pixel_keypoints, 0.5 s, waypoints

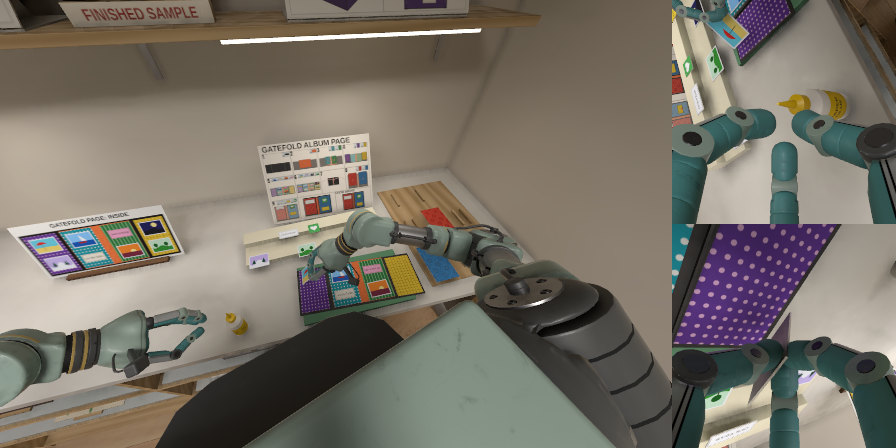R -70 146 673, -60 58 55, -78 -27 -56, 0, tips 0 -9 145, 6 4 144, -5 3 144. L -302 217 484, 60 11 79, 24 92 -31, 14, tips 0 15 147, 13 -7 147, -14 -7 147. Base. Head -29 49. Camera 686, 0 -66 -75

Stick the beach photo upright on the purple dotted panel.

R494550509482579528475578532t500504498i496497498m504497498 L285673499i500500500m500501500 B500500500
